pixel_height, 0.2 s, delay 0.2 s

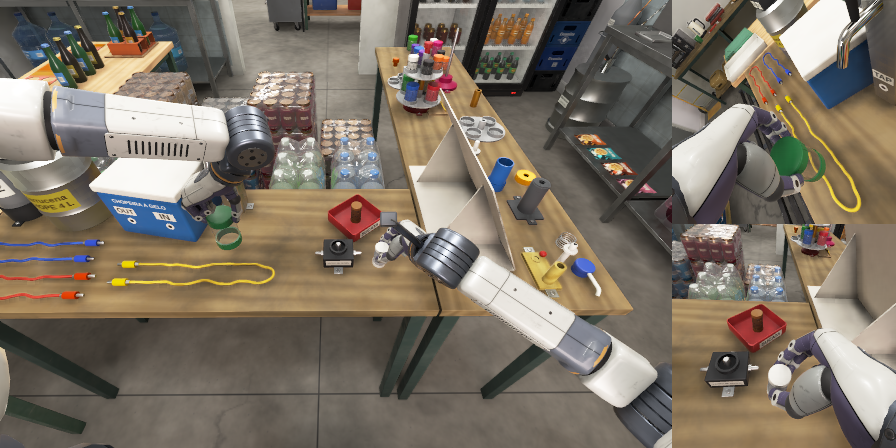R 103 546 419, -47 87 18, 37 1 93, 22, tips 15 28 124, 24 65 126, 7 65 125, -10 41 57, -22 41 52. L -233 452 436, -1 100 0, 99 1 -13, 46, tips 16 -15 124, 23 -76 125, 6 -76 125, -10 -43 56, -22 -42 51. Base. Head 10 48. Camera 661, 0 74 68, 100 0 0

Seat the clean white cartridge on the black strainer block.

R352235113499500497485t503528490i498485495m499488495r500502499l500500500 L218215209500500500485t500484498i499508499m500507498r500500500l501501501 B500500500
